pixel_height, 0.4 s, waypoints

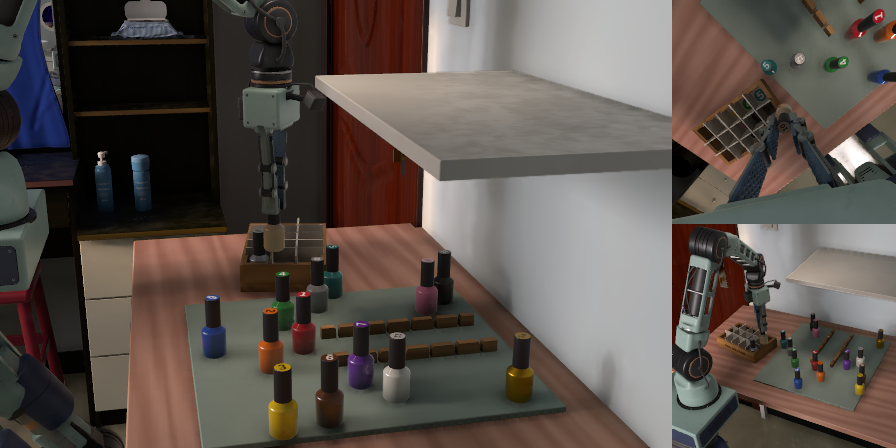R -99 368 1308, 0 100 0, -30 0 -95, 20. Base. Camera 536, 0 30 95, 100 0 0

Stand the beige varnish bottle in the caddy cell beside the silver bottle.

R282195162500492499492 B500500500
